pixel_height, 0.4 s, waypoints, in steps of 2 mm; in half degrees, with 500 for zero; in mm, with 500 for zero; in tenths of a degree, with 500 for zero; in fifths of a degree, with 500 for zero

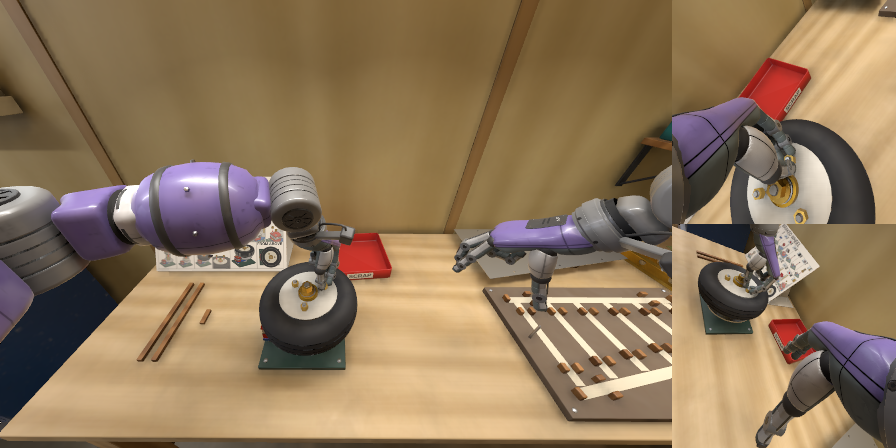R 266 289 252, 0 100 0, -71 0 71, 96, tips 15 -12 123, 23 106 124, 6 106 125, -10 40 66. L -26 364 319, -9 97 -24, -34 -26 -91, 4, tips 15 -37 124, 24 -57 125, 6 -55 125, -10 -41 59. Base. Head 0 34. Camera 1359, 0 56 83, 100 0 0

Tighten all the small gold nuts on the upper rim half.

R495281535500499500500t500500500i500500500m501500500r500500500 L324284497500532500496t500493498i499505499m500503499r500500500
